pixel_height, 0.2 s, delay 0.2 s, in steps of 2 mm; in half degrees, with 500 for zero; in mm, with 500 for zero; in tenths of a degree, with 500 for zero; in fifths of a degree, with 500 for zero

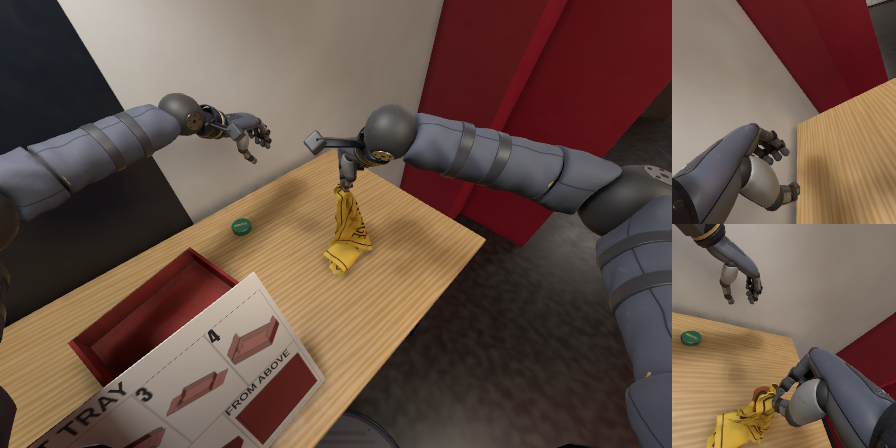R 19 377 451, -10 99 8, -20 -10 98, 0, tips 15 33 124, 17 48 124, 6 46 63, -10 43 55, -22 42 50. L -200 398 600, 12 97 23, -46 26 -85, 40, tips 15 -19 124, 21 -74 125, 4 -75 125, -12 -75 121, -27 -77 109. Base. Head 0 49. Camera 1440, 0 75 66, 100 0 0

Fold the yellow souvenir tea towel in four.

R355168553505494494500t501517494i503483492m500500500r501500500l501499501 L258150521500500500501t500500500i501500500m500500500r500501500l500500500 B500500500 E500501
